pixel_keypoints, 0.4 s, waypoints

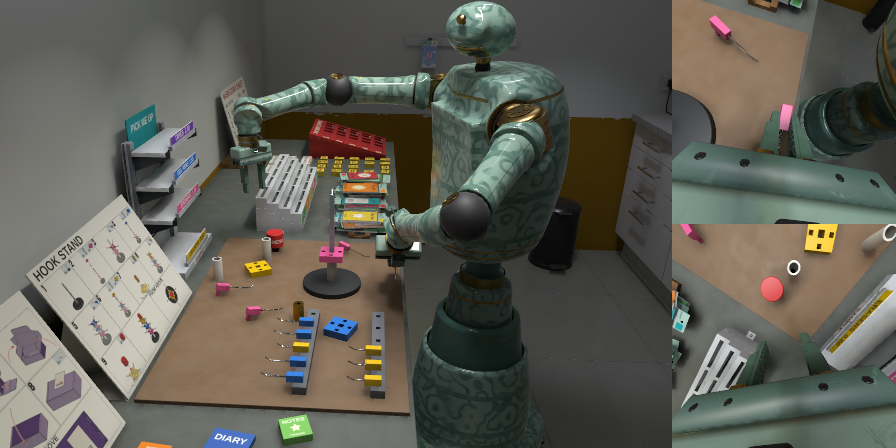R -235 -107 1725, 4 94 34, -72 26 -64, 45. L 155 100 1580, 1 43 90, 100 2 -2, 13. Base. Camera 1549, 0 -92 -38

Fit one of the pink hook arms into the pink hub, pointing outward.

R414382500427439500409447500 L550494518559545495552542501 B500500500
